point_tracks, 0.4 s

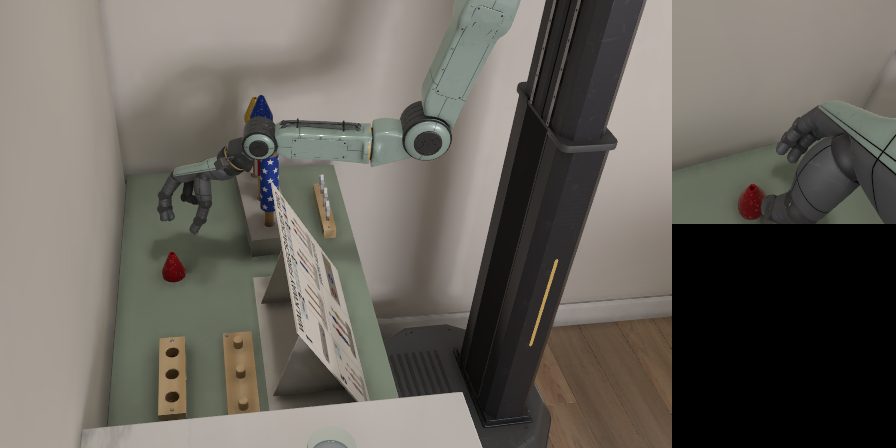R -337 -10 1688, -29 92 25, -84 -37 39, 56, tips 19 19 149, 30 94 150, 8 94 150, -13 48 79. Base. Camera 1195, 5 -78 -63
0: (194.1, 166.8, 1.658)
1: (193.9, 225.1, 1.674)
2: (167.3, 212.2, 1.703)
3: (0.019, 0.019, 0.149)
4: (0.030, 0.094, 0.150)
5: (0.008, 0.094, 0.150)
6: (-0.013, 0.048, 0.079)
base: (0.000, 0.000, 0.000)

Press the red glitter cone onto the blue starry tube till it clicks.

0: (187.6, 188.0, 1.671)
1: (188.8, 245.9, 1.683)
2: (160.9, 234.0, 1.709)
